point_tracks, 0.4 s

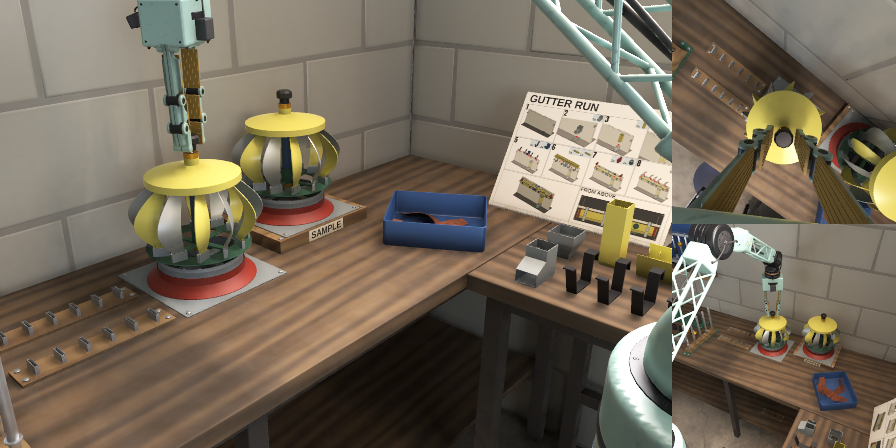R -271 -165 1200, 1 92 38, 23 -38 90, 43. Base. Camera 1371, -1 -92 -38
0: (180.8, 67.0, 1.154)
1: (180.1, 137.8, 1.172)
2: (194.8, 129.2, 1.228)
base: (0.000, 0.000, 0.000)

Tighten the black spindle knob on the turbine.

0: (180.9, 67.2, 1.154)
1: (192.0, 137.5, 1.174)
2: (183.5, 129.7, 1.226)
